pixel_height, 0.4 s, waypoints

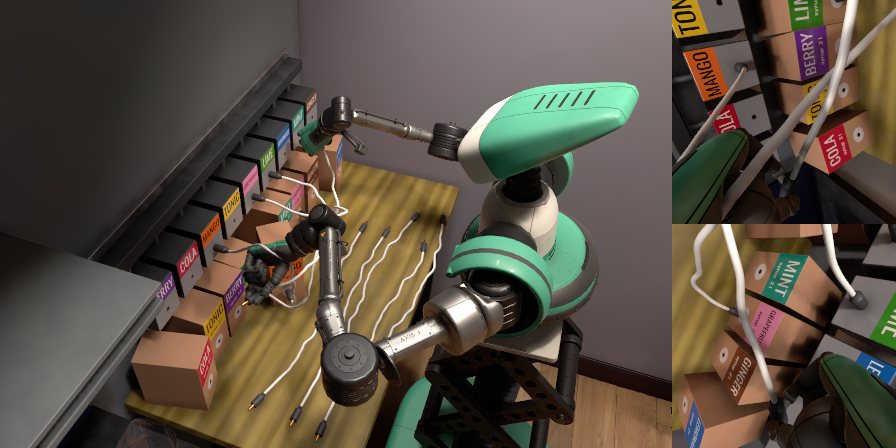R -42 983 1396, 7 56 82, -78 55 -31, 3, tips 16 35 124, 15 61 126, 7 45 62, -11 43 56, -22 42 51. L -167 966 822, -42 54 -73, 74 -26 -62, 2, tips 15 -37 125, 15 -62 126, 7 -45 62, -10 -44 55, -23 -42 52. Base. Camera 1264, 0 68 73, 100 0 0

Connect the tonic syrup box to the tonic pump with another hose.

R320143283500500500497t500517494i504480492m500500500r500500500l500500500 L253295305512503503498t503470487i506531486m500500501r500500500l501500499 B501500500
